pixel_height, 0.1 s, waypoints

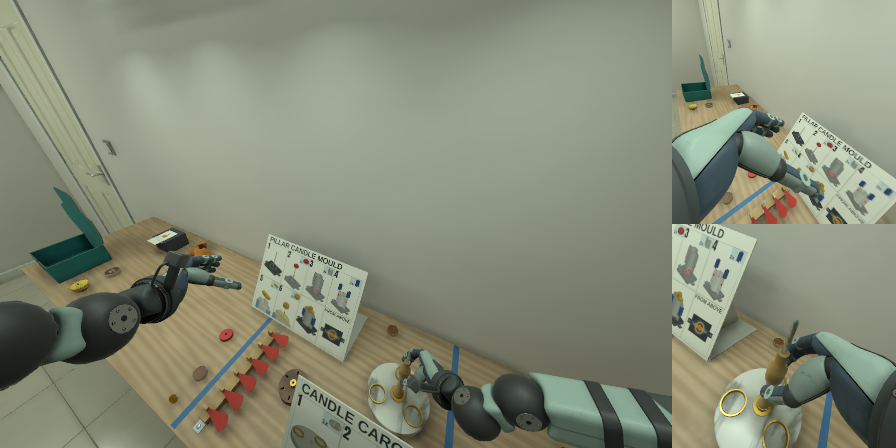R 174 597 290, -49 85 22, 40 -1 92, 39, tips 13 13 104, 20 65 105, 5 65 105, -8 34 53. L -218 307 329, 60 55 58, 70 0 -72, 81, tips 13 10 103, 18 -89 104, 3 -89 105, -11 -90 102. Base. Camera 747, 0 51 86, 100 0 0

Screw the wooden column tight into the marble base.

R406369151498465500499t500500500i500500500m501500500r500499502 L224271440500500500500 B500500500
